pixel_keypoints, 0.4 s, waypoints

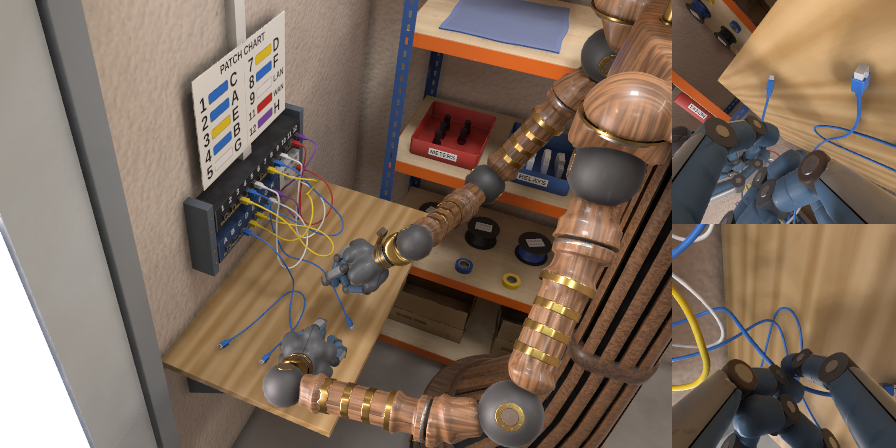R -13 144 1558, -67 37 65, 25 93 -27, 0, tips 0 11 160, 10 0 178, 0 -25 110, -9 0 178. L -32 267 1443, 24 -14 96, -21 96 19, 0, tips 0 -33 116, 20 0 179, 0 8 148, -20 0 179. Base. Camera 1254, 5 -75 -66

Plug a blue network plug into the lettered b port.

R530558496496578496497588493t500501500i497500499m500499503r502500499 Lt500499504i500500500m500509491r500500500 B500500500
